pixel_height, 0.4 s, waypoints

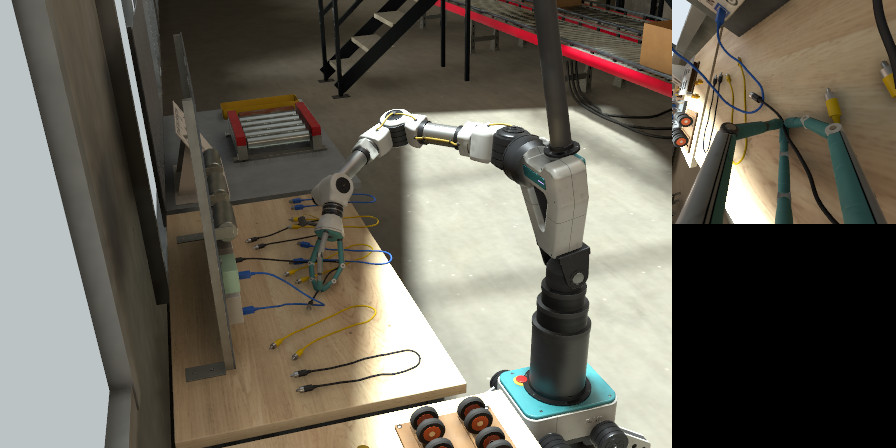R -105 973 1663, -19 67 -72, 17 74 65, 1, tips 0 -8 200, 7 3 200, -4 3 200. Base. Camera 986, -3 43 90, 100 7 0

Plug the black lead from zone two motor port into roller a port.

R320286014500500500508t500493499i505505499m492505499 B500500500
